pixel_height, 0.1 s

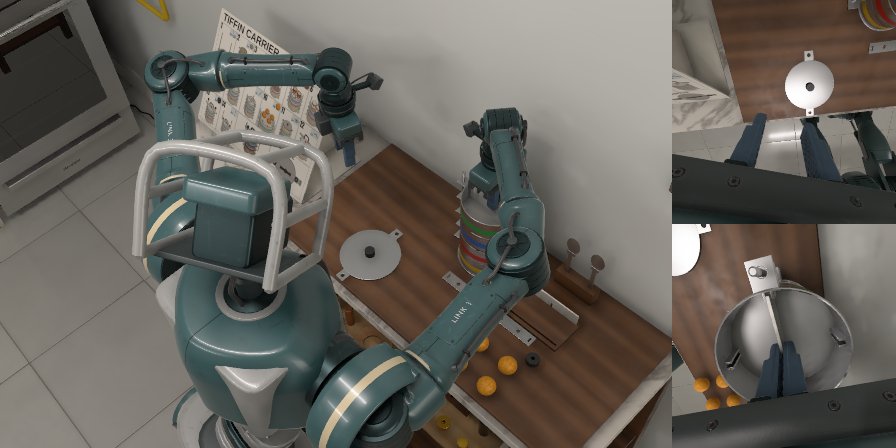R 191 1188 966, 0 100 1, 73 -1 68, 2. L -94 1104 1047, 1 100 0, 37 -1 -93, 40. Base. Camera 1378, -8 78 62, 99 10 0

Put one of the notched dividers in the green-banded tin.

R493202186500500500498 L344151274 B500500500
